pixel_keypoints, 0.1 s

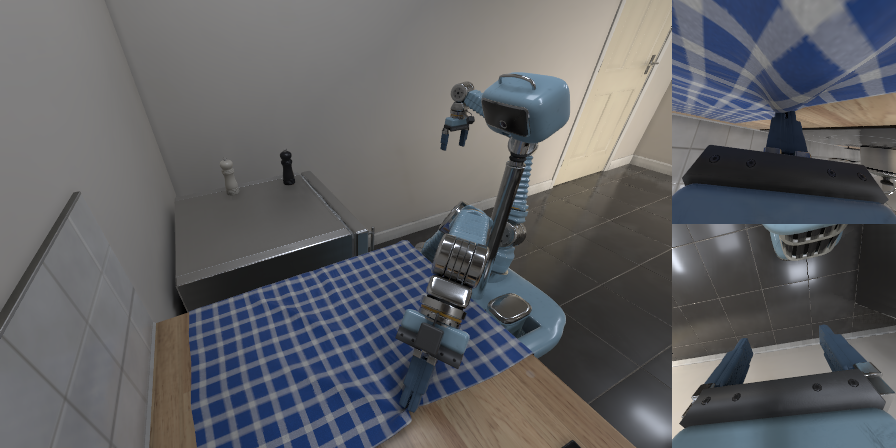R 522 -351 1359, 4 84 55, -91 25 -33, 94. L 112 263 457, -38 92 -12, 83 28 -48, 2. Camera 1405, -4 -83 -55

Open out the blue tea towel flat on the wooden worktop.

R620340500 L598644498582768489565755495
